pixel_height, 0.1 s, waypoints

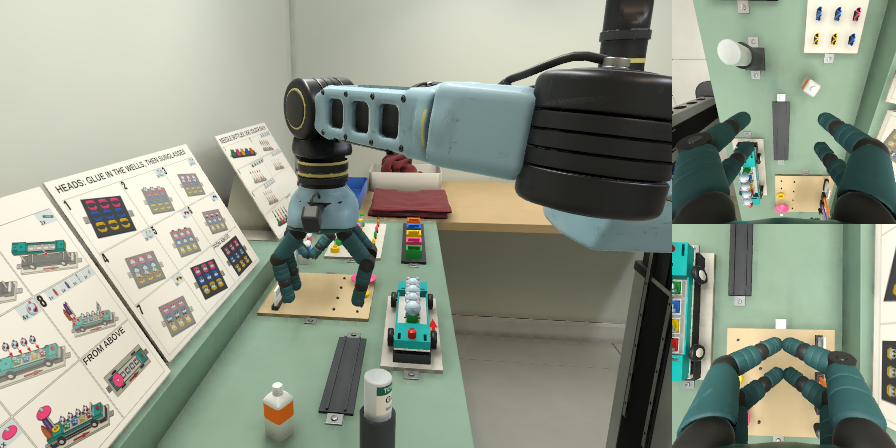R -57 329 920, -4 92 -39, -99 1 12, 0, tips 18 -9 128, 19 6 127, -19 6 127, -19 -8 128. L -17 249 566, 0 100 0, -99 0 14, 69, tips 19 43 131, 19 -43 131, -19 -43 131, -19 43 131. Base. Camera 450, 0 28 96, 100 1 0

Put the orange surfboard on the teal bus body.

R284249114501502502514t500494502i500510504m500509503r500493503 L325287202500500500501i500500500m500500500r500500500 B500499500
